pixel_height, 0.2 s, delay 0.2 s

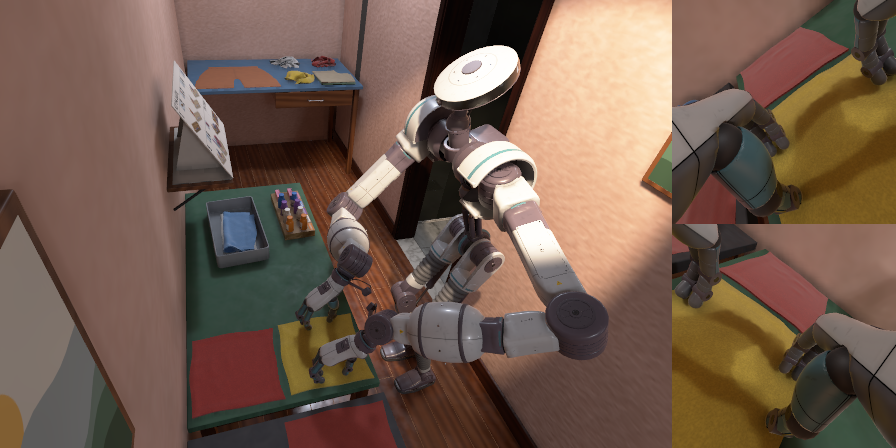R 22 1084 849, 0 100 -1, -93 -1 -37, 54, tips 21 21 154, 30 95 155, 6 95 155. L 70 1086 667, -1 100 0, 98 1 20, 54, tips 21 -21 153, 30 -95 154, 6 -95 154. Base. Camera 1110, 4 62 78, 100 -7 0

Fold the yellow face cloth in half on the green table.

R318321020500500500501t500500499i500500500m500500500 L332372018500500500499t500501500i500500500m500500500 B500500500
